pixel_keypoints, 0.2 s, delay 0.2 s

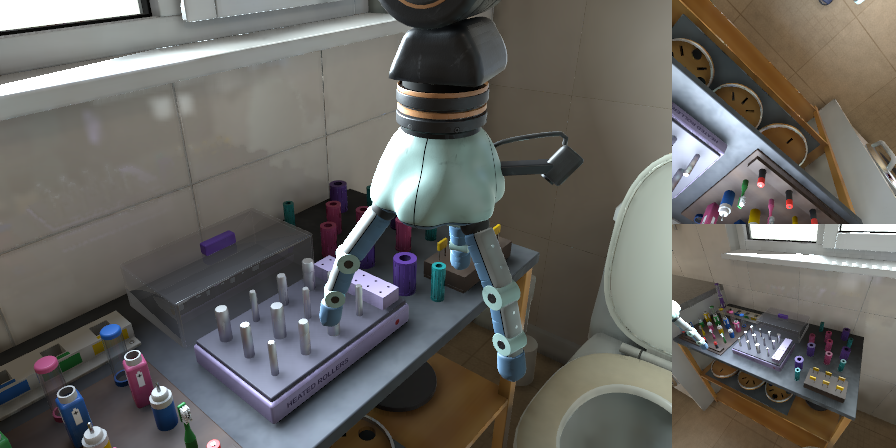R 78 65 431, 4 89 46, -46 43 -78, 142, tips 0 -82 147, 71 41 147, -71 41 147. Base. Camera 1272, -5 -89 -46

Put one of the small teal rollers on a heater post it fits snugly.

R600411504622547502557712503 B597443410
